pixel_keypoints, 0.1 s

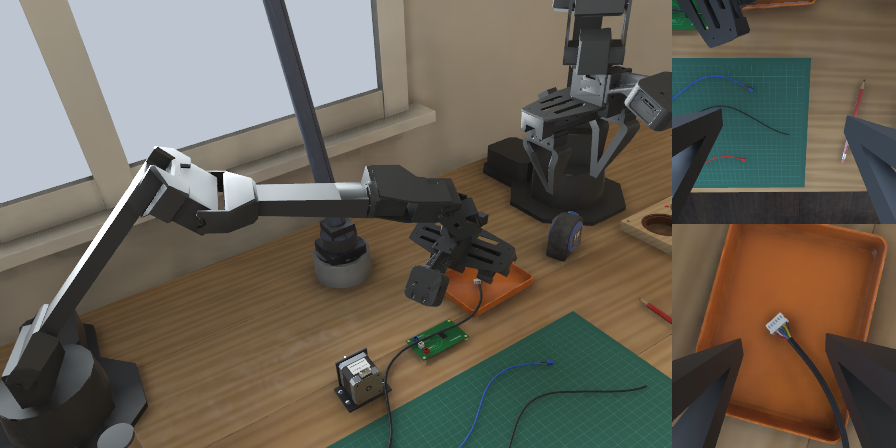R 216 79 829, 39 54 75, 75 29 -60, 45. L 286 -56 633, 13 83 54, 90 -32 28, 66. Camera 579, -12 -83 -54

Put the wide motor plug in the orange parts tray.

R612486462606538474655564459 L750282501
